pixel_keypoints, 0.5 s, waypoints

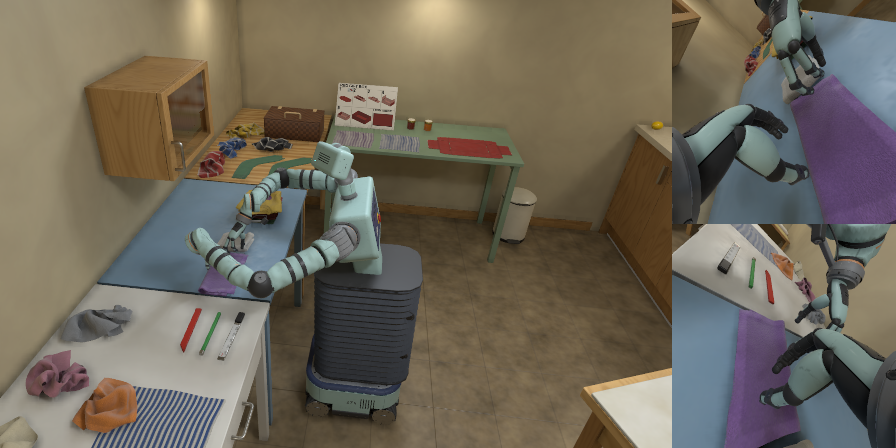R -405 105 1928, -9 87 49, -62 34 -71, 35, tips 12 6 105, 17 39 101, 3 68 106. L -495 144 1848, -6 81 58, 16 58 -80, 53, tips 13 -6 104, 18 -72 105, 3 -72 105. Base. Camera 1227, 5 -84 -54

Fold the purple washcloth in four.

R396513493402543500394558488t501500500i500533505m500505500 L372521530372568525378548530t500500500i500499500m500500500 B500500500
